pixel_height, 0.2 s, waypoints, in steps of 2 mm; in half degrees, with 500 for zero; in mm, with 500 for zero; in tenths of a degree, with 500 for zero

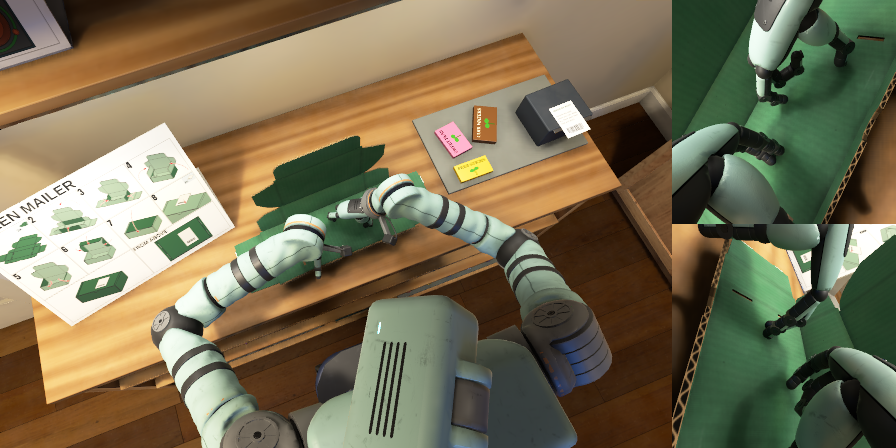R 4 997 349, 0 100 0, -98 0 20, 43, tips 12 2 99, 12 78 100, 5 37 62. L -71 974 265, 4 92 -38, 10 -38 -92, 81, tips 13 19 100, 18 -89 104, 4 -89 105. Base. Camera 1826, -3 94 33, 100 3 0

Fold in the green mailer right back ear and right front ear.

R349223410499500500500t501500501i501500502m500500500 L316255421500500500500t500489504i500500501m500500501 B500500500
